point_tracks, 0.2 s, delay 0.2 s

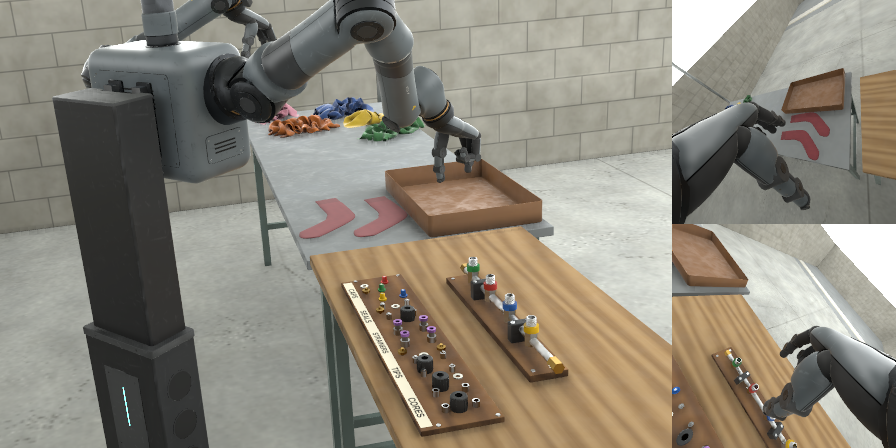R 255 -112 1780, 7 94 33, 82 -24 52, 47, tips 17 4 124, 27 90 125, 6 44 75, -13 40 67. L -196 -430 2167, 7 94 34, -61 31 -73, 96, tips 17 13 122, 29 -106 123, 6 -107 125, -18 -107 121. Base. Camera 841, -7 -94 -34
0: (454.3, 114.2, 1.740)
1: (443.8, 173.3, 1.762)
2: (467.1, 166.8, 1.797)
3: (0.017, 0.004, 0.124)
4: (0.027, 0.090, 0.125)
5: (0.006, 0.044, 0.075)
6: (-0.013, 0.040, 0.067)
10: (254.3, 8.5, 2.127)
11: (243.5, 59.9, 2.125)
12: (274.0, 52.7, 2.210)
13: (0.017, 0.013, 0.122)
14: (0.029, -0.106, 0.123)
15: (0.006, -0.107, 0.125)
16: (-0.018, -0.107, 0.121)
base: (0.000, 0.000, 0.000)

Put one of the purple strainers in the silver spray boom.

0: (444.3, 169.5, 1.723)
1: (435.3, 227.3, 1.751)
2: (456.1, 221.9, 1.773)
3: (0.017, 0.015, 0.124)
4: (0.027, 0.081, 0.125)
6: (-0.013, 0.040, 0.068)
10: (254.5, 8.6, 2.128)
11: (243.7, 60.0, 2.125)
12: (274.1, 52.8, 2.210)
